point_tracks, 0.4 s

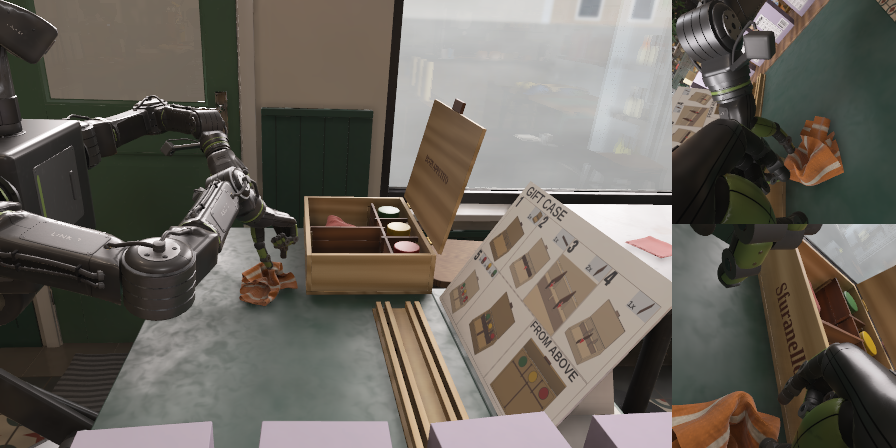R -128 73 1083, 15 92 36, 51 -39 77, 20, tips 15 22 124, 15 71 125, 6 44 75, -10 40 66, -21 39 60. L -229 -28 1136, 27 91 30, -34 -20 92, 18, tips 15 -24 124, 15 -70 125, 7 -43 74, -10 -41 66, -22 -39 59. Base. Camera 1347, 4 -92 -38
0: (264.1, 204.7, 1.039)
1: (269.6, 260.8, 1.067)
2: (280.9, 252.7, 1.098)
3: (0.015, 0.022, 0.124)
4: (0.015, 0.071, 0.125)
5: (0.006, 0.044, 0.075)
6: (-0.010, 0.040, 0.066)
7: (-0.021, 0.039, 0.060)
10: (215.4, 159.9, 1.100)
11: (232.2, 209.0, 1.153)
12: (234.8, 212.0, 1.119)
13: (0.015, -0.024, 0.124)
14: (0.015, -0.070, 0.125)
15: (0.007, -0.043, 0.074)
16: (-0.010, -0.041, 0.066)
17: (-0.022, -0.039, 0.059)
base: (0.000, 0.000, 0.000)

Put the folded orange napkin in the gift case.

0: (266.7, 205.7, 1.047)
1: (269.4, 262.5, 1.068)
2: (280.8, 255.5, 1.100)
5: (0.006, 0.043, 0.074)
10: (215.5, 159.9, 1.099)
11: (232.2, 209.0, 1.153)
12: (234.9, 212.0, 1.119)
14: (0.015, -0.069, 0.125)
15: (0.007, -0.043, 0.075)
16: (-0.010, -0.041, 0.065)
17: (-0.021, -0.039, 0.060)
